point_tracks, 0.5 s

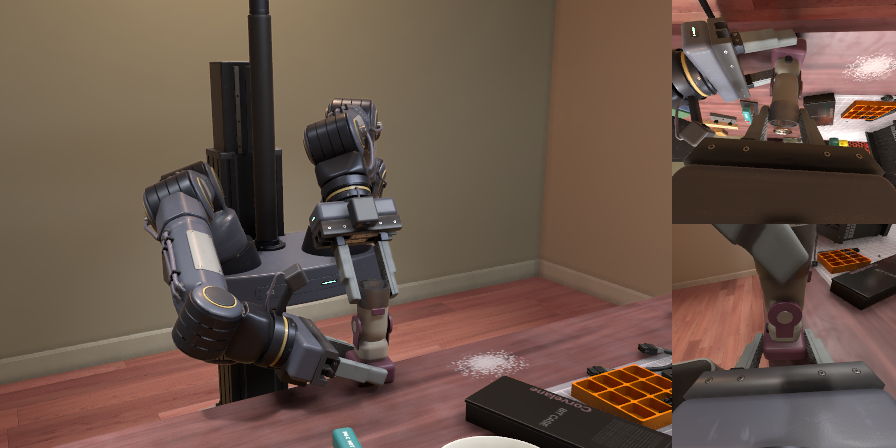R 40 186 864, 86 31 40, 34 23 -91, 57. L 46 85 835, 22 90 -37, 93 -9 34, 41. Camera 402, -1 -97 -23
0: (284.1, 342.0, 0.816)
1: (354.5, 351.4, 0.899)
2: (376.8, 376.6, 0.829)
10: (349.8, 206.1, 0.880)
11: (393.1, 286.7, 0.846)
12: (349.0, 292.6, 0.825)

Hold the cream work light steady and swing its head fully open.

0: (285.3, 341.9, 0.815)
1: (352.3, 349.3, 0.908)
2: (381.6, 380.2, 0.818)
10: (350.5, 206.3, 0.882)
11: (391.8, 286.9, 0.846)
12: (351.8, 292.0, 0.826)
